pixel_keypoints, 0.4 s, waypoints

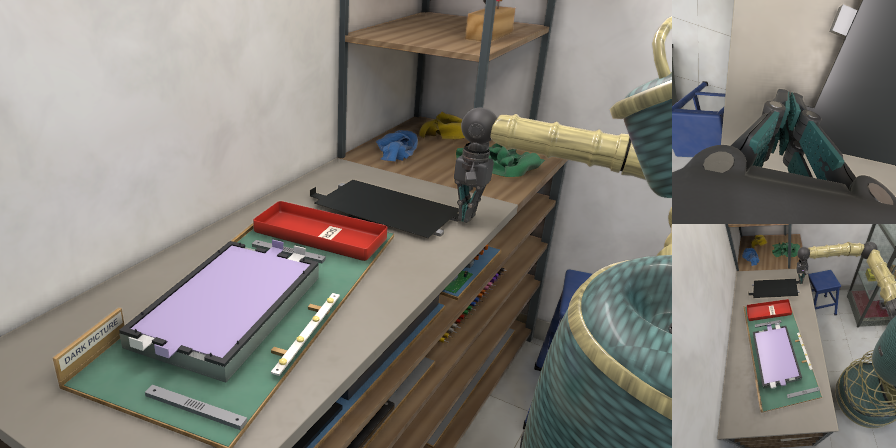R 334 -29 1626, -3 88 47, -83 -28 48, 2. Camera 741, 1 -89 -46

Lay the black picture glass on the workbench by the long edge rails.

R636418502636485500624479505
